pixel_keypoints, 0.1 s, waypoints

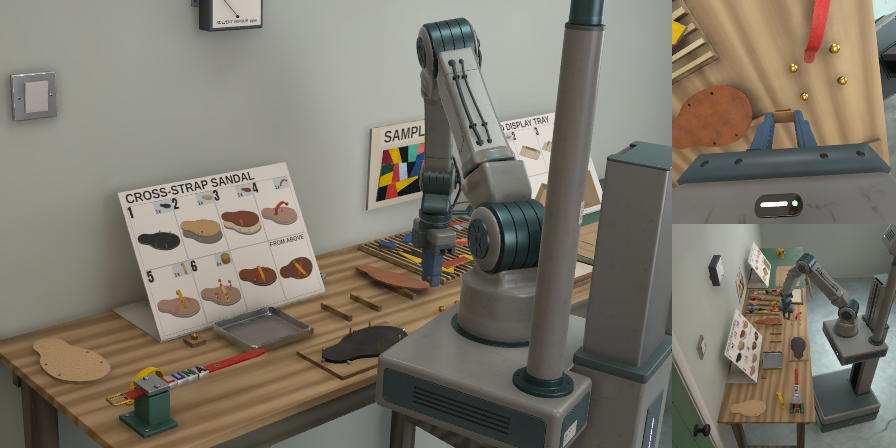R 203 115 2111, -4 94 33, 37 31 -87, 27. Base. Camera 837, 4 -95 -32

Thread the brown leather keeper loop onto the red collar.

R589500488584576483586582493 B500500500
